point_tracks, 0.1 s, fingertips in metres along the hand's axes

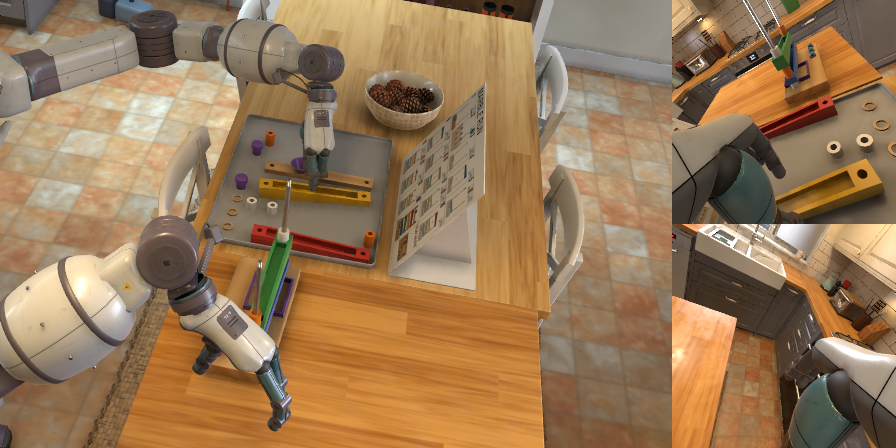R -140 240 1317, -12 75 66, 84 42 -33, 119, tips 21 -14 152, 30 130 154, 6 130 155. L -58 -115 2067, -12 74 66, -19 -67 72, 29, tips 22 -24 153, 22 -92 155, 8 -54 93. Base. Camera 1345, 12 -75 -65
0: (243.7, 332.7, 1.238)
1: (201.2, 364.8, 1.340)
2: (278.5, 410.9, 1.294)
3 thumb: (0.021, -0.014, 0.152)
4 index: (0.030, 0.130, 0.154)
5 middle: (0.006, 0.130, 0.155)
10: (315.3, 130.4, 1.988)
11: (307.8, 166.2, 2.085)
12: (311.5, 179.6, 2.050)
13 thumb: (0.022, -0.024, 0.153)
14 index: (0.022, -0.092, 0.155)
15 middle: (0.008, -0.054, 0.093)
base: (0.000, 0.000, 0.000)

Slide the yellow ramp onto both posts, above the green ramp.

0: (243.2, 332.6, 1.238)
1: (200.8, 364.7, 1.339)
2: (278.1, 410.7, 1.294)
10: (315.1, 132.2, 1.990)
11: (308.7, 167.8, 2.087)
12: (310.4, 181.3, 2.051)
